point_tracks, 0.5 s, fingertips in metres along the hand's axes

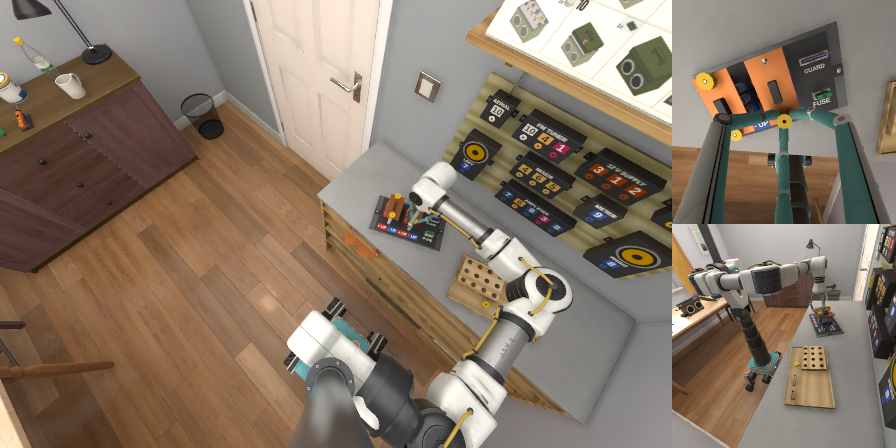R 306 -14 1039, 2 40 91, 37 85 -38, 18, tips 0 -14 199, 13 8 199, -15 8 198. Base. Camera 1044, 0 -40 -92
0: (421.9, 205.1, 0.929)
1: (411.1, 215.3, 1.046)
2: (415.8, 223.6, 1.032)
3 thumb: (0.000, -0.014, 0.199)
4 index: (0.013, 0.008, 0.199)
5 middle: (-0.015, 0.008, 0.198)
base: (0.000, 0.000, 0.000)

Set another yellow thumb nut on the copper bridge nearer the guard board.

0: (422.2, 205.7, 0.934)
1: (414.5, 217.8, 1.047)
2: (412.4, 222.6, 1.039)
3 thumb: (0.000, -0.009, 0.198)
4 index: (0.004, 0.004, 0.196)
5 middle: (-0.003, 0.003, 0.195)
